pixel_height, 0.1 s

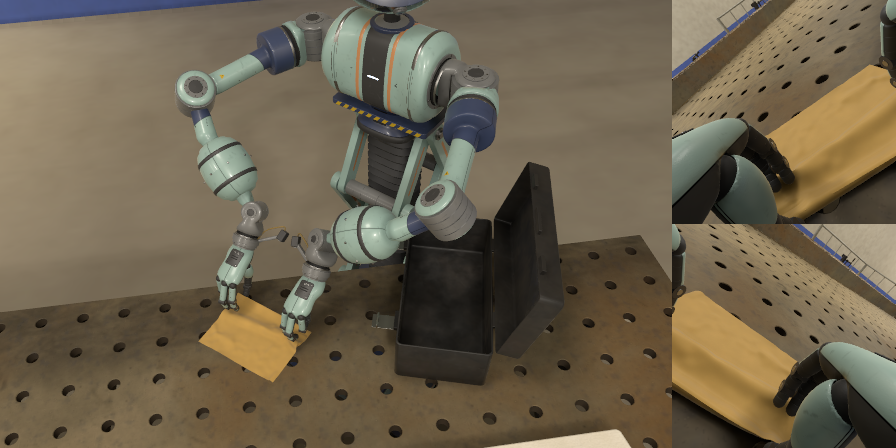R -279 1187 941, -5 99 -9, -51 -10 -85, 34, tips 15 22 124, 24 71 126, 6 71 126, -10 40 66. L -133 1189 856, -4 100 -8, 50 9 86, 33, tips 15 -23 125, 23 -71 126, 6 -71 125, -10 -40 66. Camera 1212, -3 71 71, 100 4 0

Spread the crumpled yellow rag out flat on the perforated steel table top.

R238297028500500500501t500499501i500501500m501500500r500500500 L297325026t500500500i500500500m500499500r500499500
